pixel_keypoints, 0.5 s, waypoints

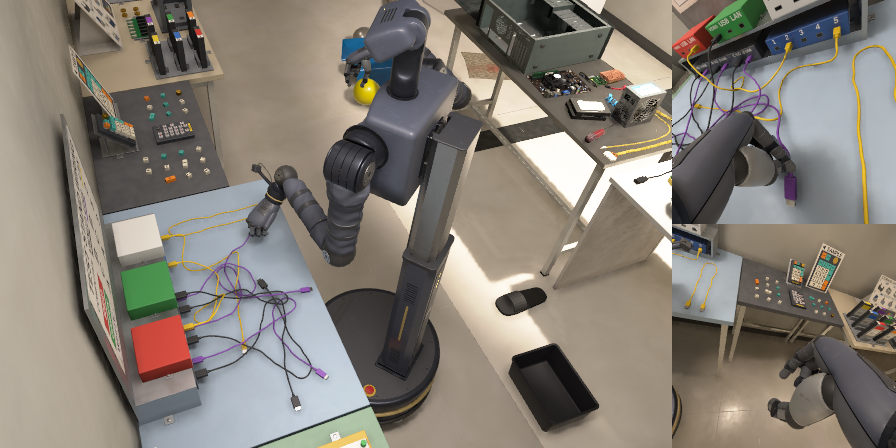R 69 -491 1981, -6 80 59, -100 -9 1, 16, tips 15 25 125, 15 69 126, 7 43 74, -10 40 66, -22 39 60. L -263 23 1844, -20 59 78, 57 -58 58, 0, tips 8 -51 121, 19 -40 121, 6 -45 71, -10 -40 64, -21 -39 58. Base. Camera 1423, 5 -67 -74

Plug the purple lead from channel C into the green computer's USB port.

R522239500523290500516289500t500501500i500500500m500500499r500500500l500500499 L419473493424503495414509495t507525504i497473505m500501503r500500502l500500501 B500500500
